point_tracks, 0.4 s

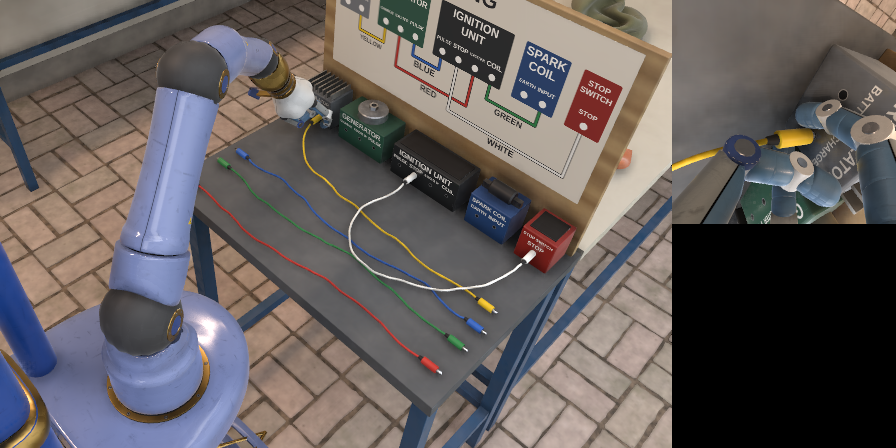R -46 -220 1412, 39 33 86, 68 -74 -2, 28, tips 0 28 102, 16 9 147, -17 10 146. Base. Camera 910, 5 -68 -73
0: (288.9, 93.2, 1.309)
1: (306.1, 129.4, 1.412)
2: (321.3, 112.9, 1.411)
3: (0.000, 0.028, 0.102)
4: (0.016, 0.009, 0.147)
5: (-0.017, 0.010, 0.146)
base: (0.000, 0.000, 0.000)

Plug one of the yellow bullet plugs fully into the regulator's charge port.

0: (283.8, 97.3, 1.288)
1: (300.1, 132.5, 1.394)
2: (314.0, 114.5, 1.395)
4: (0.017, 0.010, 0.147)
